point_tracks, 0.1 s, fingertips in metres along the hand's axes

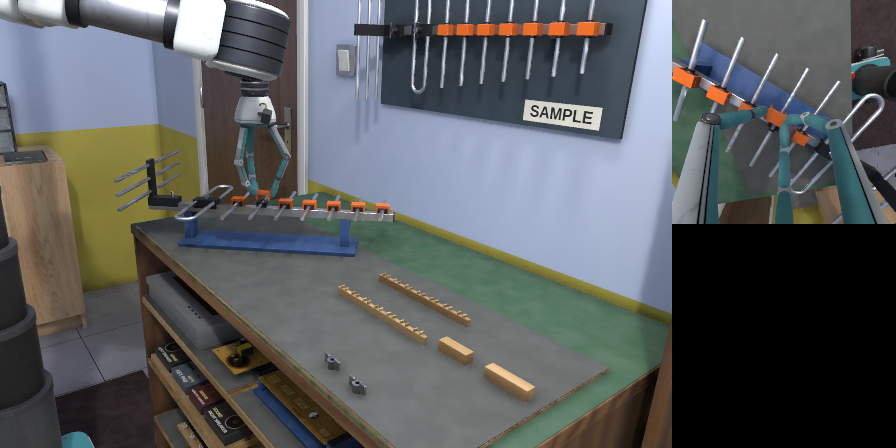R -173 -73 1198, -2 95 31, -99 -5 9, 17, tips 0 -33 201, 5 3 199, -5 3 199. Base. Camera 453, 2 -95 -32
0: (254.8, 134.6, 1.160)
1: (264.4, 189.9, 1.196)
2: (247.6, 189.1, 1.199)
3 thumb: (0.000, -0.033, 0.201)
4 index: (0.005, 0.003, 0.199)
5 middle: (-0.005, 0.003, 0.199)
base: (0.000, 0.000, 0.000)

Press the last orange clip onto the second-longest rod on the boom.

0: (253.5, 132.4, 1.184)
1: (262.9, 186.7, 1.220)
2: (246.9, 185.9, 1.224)
3 thumb: (0.000, -0.008, 0.195)
4 index: (-0.009, -0.016, 0.189)
5 middle: (0.009, -0.016, 0.189)
